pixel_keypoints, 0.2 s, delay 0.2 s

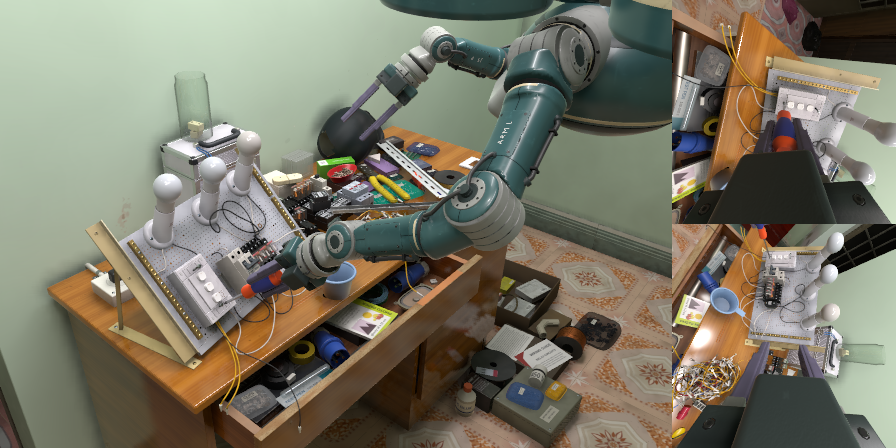R 41 -201 1273, -71 67 23, -69 -72 -2, 42. L -129 105 1072, -66 35 67, -68 -67 -31, 25. Camera 909, 0 -86 -51

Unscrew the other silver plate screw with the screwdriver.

R561290500 L465554498424580509424597489
